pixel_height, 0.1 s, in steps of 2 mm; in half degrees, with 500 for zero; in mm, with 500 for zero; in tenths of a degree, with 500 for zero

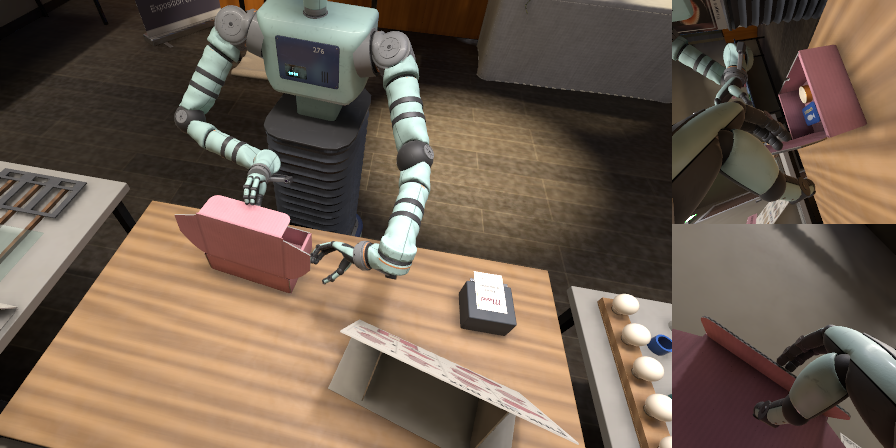R -187 691 607, -2 32 -95, -10 -94 -31, 46, tips 13 11 105, 18 69 106, 5 70 104. L -9 736 445, -69 64 -33, 43 0 -90, 46, tips 13 -10 105, 18 -69 105, 3 -69 105. Base. Camera 1689, 3 78 62, 100 -4 0

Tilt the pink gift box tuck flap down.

R253198502500500500498t500500499i500498500m499498501 L320269477500500500499t500500500i500500500m500501500 B500500500
